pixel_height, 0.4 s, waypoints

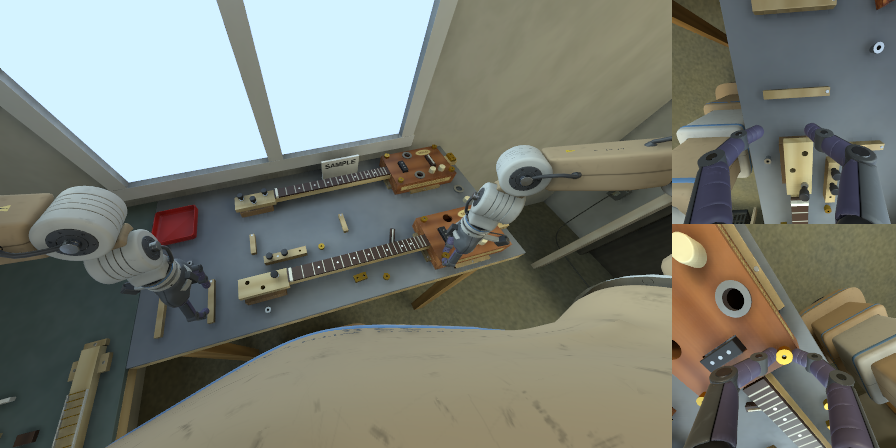R 311 580 267, 0 100 0, -34 0 -94, 13, tips 0 -15 146, 0 15 146. L -313 544 140, 0 100 0, -25 0 97, 47, tips 0 32 146, 0 -32 146. Base. Head -14 57. Camera 646, 0 84 54, 100 0 0

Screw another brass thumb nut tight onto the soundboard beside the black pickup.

R445254065500611500487t500513495i500481492 L204296102500500500501t500500500i500499500 B500500500 E500500
